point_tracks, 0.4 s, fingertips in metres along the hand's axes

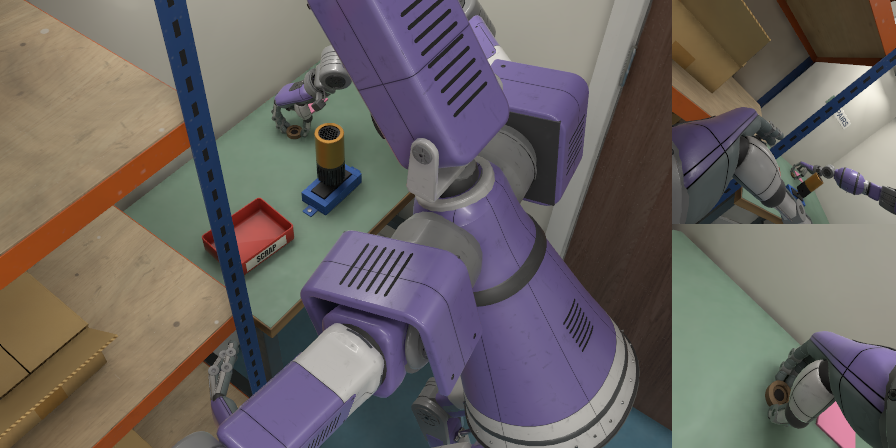R -94 -214 1679, 3 64 77, -90 -32 29, 30, tips 15 23 125, 24 68 125, 6 69 125, -10 40 66. L -98 204 1056, 47 -67 58, 88 40 -26, 96, tips 15 12 123, 21 -106 124, 4 -106 125, -13 -107 122. Base. Camera 1170, -3 -64 -77
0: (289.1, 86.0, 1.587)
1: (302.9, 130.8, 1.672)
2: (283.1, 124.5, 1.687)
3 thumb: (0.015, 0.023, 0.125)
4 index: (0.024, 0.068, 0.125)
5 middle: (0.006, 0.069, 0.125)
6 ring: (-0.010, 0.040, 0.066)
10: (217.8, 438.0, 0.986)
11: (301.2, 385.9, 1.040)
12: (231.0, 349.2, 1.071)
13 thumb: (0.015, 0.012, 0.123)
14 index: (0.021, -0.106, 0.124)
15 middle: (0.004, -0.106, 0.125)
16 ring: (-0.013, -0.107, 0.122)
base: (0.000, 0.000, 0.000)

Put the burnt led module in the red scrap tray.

0: (288.6, 80.5, 1.575)
1: (299.3, 124.8, 1.663)
2: (285.8, 120.5, 1.673)
3 thumb: (0.016, 0.035, 0.122)
4 index: (0.023, 0.061, 0.124)
5 middle: (0.006, 0.061, 0.123)
6 ring: (-0.010, 0.040, 0.060)
